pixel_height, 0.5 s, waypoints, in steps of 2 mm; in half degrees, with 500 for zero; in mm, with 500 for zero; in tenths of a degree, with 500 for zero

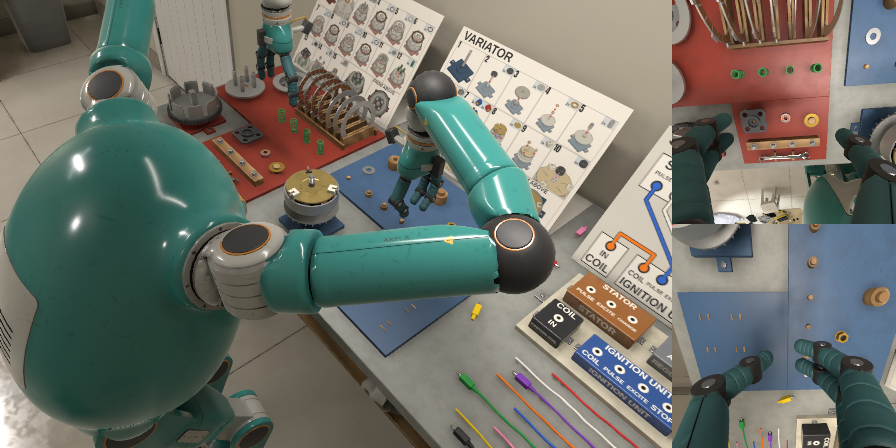R 165 662 711, 1 100 2, 75 -2 66, 22, tips 0 -20 145, 12 19 147, -12 19 147. L -102 614 1033, 0 100 0, 52 0 -85, 110, tips 0 64 145, 12 -63 147, -12 -63 147. Base. Camera 1644, 3 71 70, 100 -4 0

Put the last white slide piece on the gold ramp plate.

R454244458499579502501t500500500i500501500m500500499 L278084515500500500501t500500501i500500500m500500500 B500500500
